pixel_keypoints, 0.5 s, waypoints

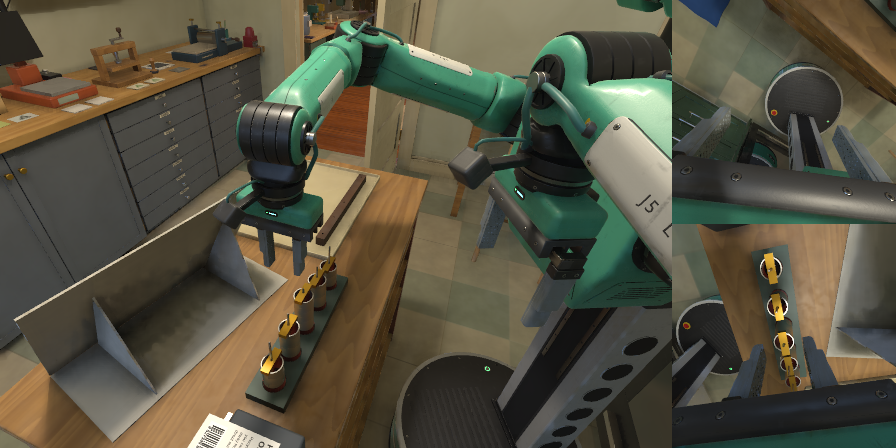R -80 58 561, -3 80 60, -93 -24 26, 40. L 195 55 410, -3 80 60, -7 -60 80, 110. Base. Camera 614, 3 -80 -60

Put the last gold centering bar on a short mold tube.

R447443525469547523435533522 L711434498647518499700642498 B500500500
